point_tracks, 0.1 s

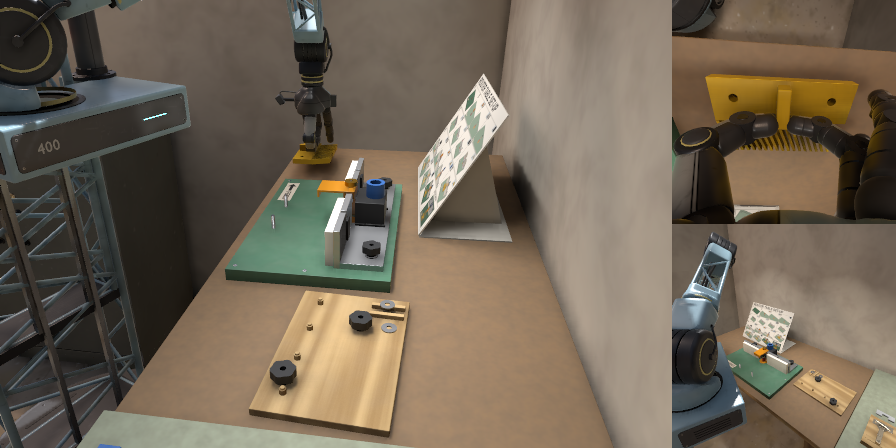R -62 -215 1512, 1 90 44, 14 -44 89, 8, tips 0 -18 157, 30 102 173, 0 13 160, -30 103 172. Base. Camera 518, -1 -90 -44
0: (312.0, 105.0, 1.459)
1: (312.2, 148.7, 1.500)
2: (314.0, 145.6, 1.524)
3: (0.000, -0.018, 0.157)
4: (0.030, 0.102, 0.173)
5: (0.000, 0.013, 0.160)
6: (-0.030, 0.103, 0.172)
base: (0.000, 0.000, 0.000)

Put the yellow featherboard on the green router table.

0: (302.6, 97.0, 1.427)
1: (303.3, 141.4, 1.471)
2: (304.7, 139.3, 1.488)
3: (0.000, -0.008, 0.152)
4: (0.030, 0.098, 0.176)
5: (0.000, -0.005, 0.149)
6: (-0.030, 0.098, 0.175)
